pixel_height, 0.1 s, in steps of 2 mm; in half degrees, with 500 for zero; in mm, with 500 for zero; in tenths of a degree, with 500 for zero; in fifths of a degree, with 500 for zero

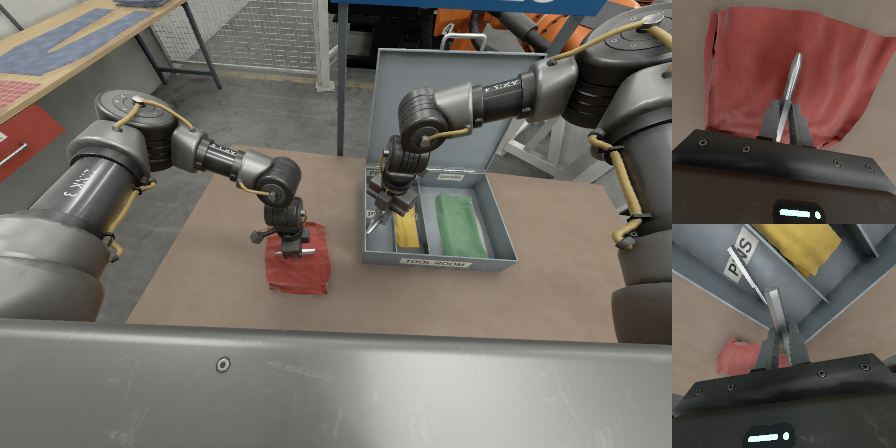R 126 525 347, -7 99 -7, 74 0 -68, 15. L -116 630 295, 0 100 0, -6 0 100, 15. Base. Head 2 58. Camera 1490, 0 85 53, 100 0 0

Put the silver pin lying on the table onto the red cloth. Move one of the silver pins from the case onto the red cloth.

R378220483500509500485 L297252425500500500485 E501500
